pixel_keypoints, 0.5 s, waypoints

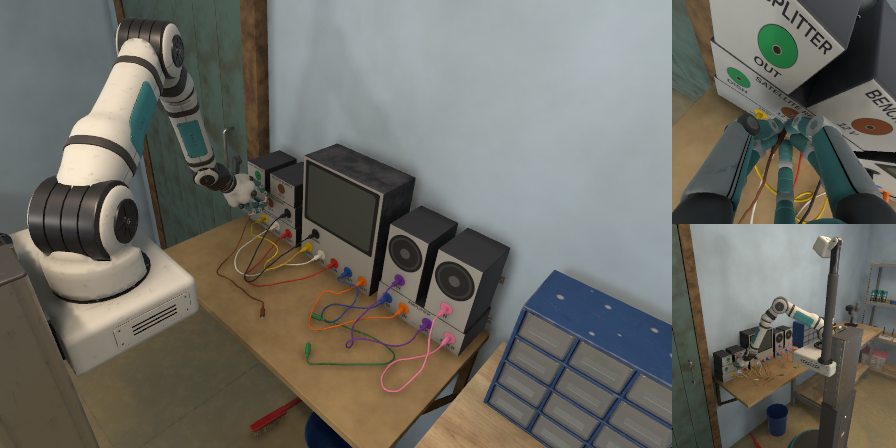R -241 -69 1383, 45 30 84, 54 66 -53, 15, tips 0 -16 146, 15 -5 147, 9 13 147, -7 14 146, -14 -7 146. Base. Camera 853, 7 -83 -55

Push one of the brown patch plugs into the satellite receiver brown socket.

R400445502423462500426469504i500500500m500500500r497483494l506515494 B500500500
